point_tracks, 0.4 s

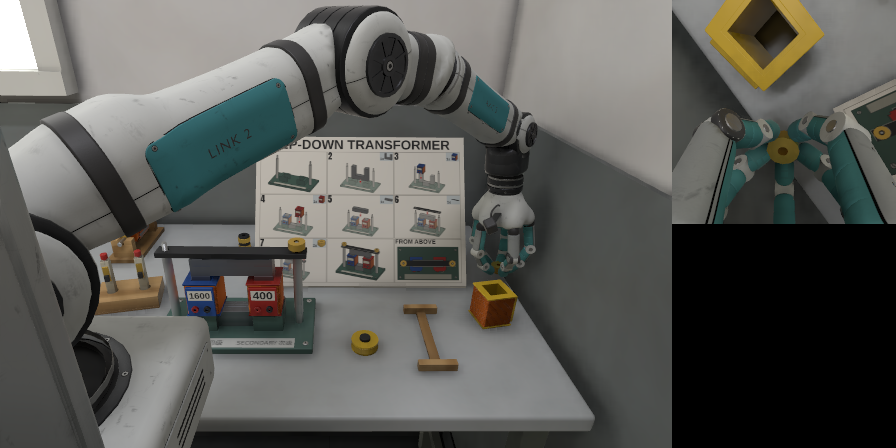R 310 79 826, 6 93 36, -8 -36 93, 22, tips 0 -20 145, 18 -6 145, 11 15 145, -11 15 146, -18 -6 145. Base. Camera 486, 1 -90 -43
0: (502.2, 205.0, 0.783)
1: (502.2, 269.4, 0.807)
2: (492.7, 259.5, 0.846)
3: (0.000, -0.020, 0.145)
4: (0.018, -0.006, 0.145)
5: (0.011, 0.015, 0.145)
6: (-0.011, 0.015, 0.146)
7: (-0.018, -0.006, 0.145)
base: (0.000, 0.000, 0.000)

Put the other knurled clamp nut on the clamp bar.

0: (500.7, 196.5, 0.775)
1: (499.4, 259.9, 0.806)
2: (492.7, 253.8, 0.831)
3: (0.000, -0.011, 0.140)
4: (0.004, -0.002, 0.137)
5: (0.004, 0.005, 0.138)
6: (-0.004, 0.003, 0.138)
7: (-0.004, 0.000, 0.137)
